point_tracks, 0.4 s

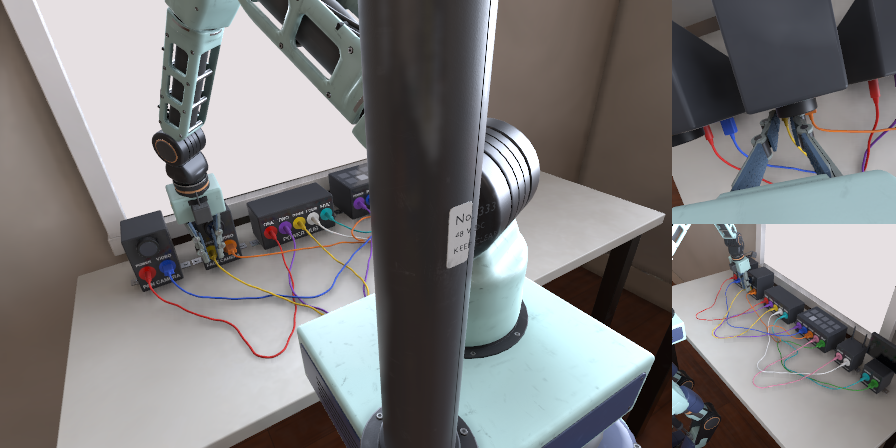R -279 60 875, -2 73 69, 89 -31 35, 19. Base. Camera 1303, -10 -86 -50
0: (198.8, 209.6, 0.793)
1: (201.9, 252.7, 0.868)
2: (219.2, 247.0, 0.882)
base: (0.000, 0.000, 0.000)

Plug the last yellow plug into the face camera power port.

0: (201.0, 196.9, 0.759)
1: (194.5, 245.8, 0.828)
2: (230.9, 234.1, 0.856)
